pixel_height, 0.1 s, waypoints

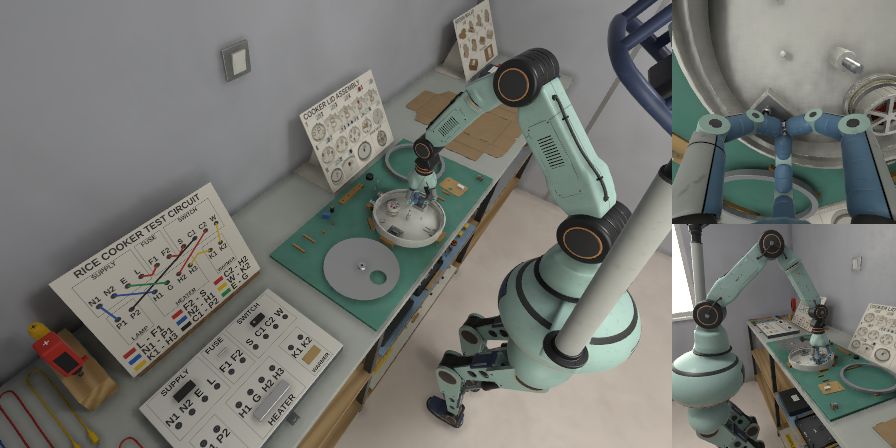R 316 930 957, 6 100 7, -91 2 41, 6, tips 0 -11 132, 10 6 132, -10 5 133. Base. Camera 967, 3 74 67, 100 -4 0

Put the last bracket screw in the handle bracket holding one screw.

R416200037500500501497t500500499i499500499m502499499 B500500500
